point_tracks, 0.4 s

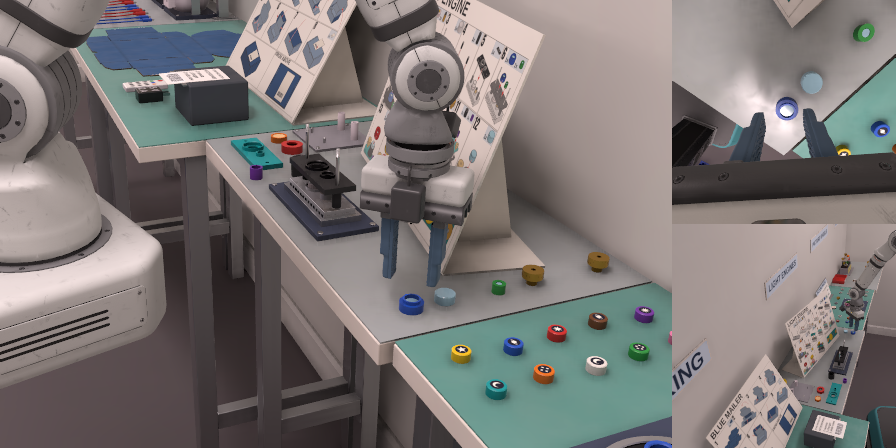R 83 50 916, -2 90 43, 94 17 -31, 39. Base. Camera 481, 2 -91 -42
0: (417.4, 167.2, 0.865)
1: (385.0, 263.5, 0.925)
2: (436.7, 273.5, 0.907)
base: (0.000, 0.000, 0.000)

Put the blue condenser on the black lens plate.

0: (418.5, 175.3, 0.865)
1: (386.7, 271.3, 0.926)
2: (438.3, 281.3, 0.907)
